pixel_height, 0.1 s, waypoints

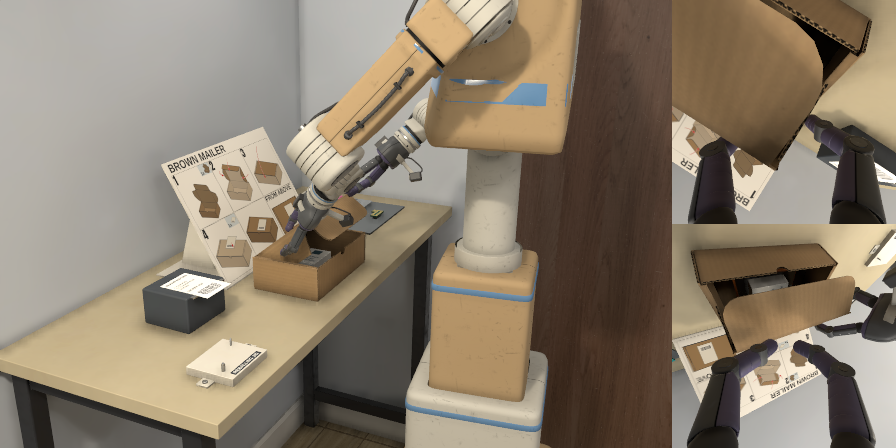R 32 469 1555, -75 66 -11, -27 -45 -85, 18, tips 0 -16 146, 0 19 147. L -103 543 1446, -47 75 48, -11 49 -87, 49, tips 0 33 146, 0 -33 146. Base. Camera 666, 0 33 94, 100 0 0

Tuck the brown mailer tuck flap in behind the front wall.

R345207178508485502485t500508497i500486496 L287237123500500500499t500500500i500502501 B500500499
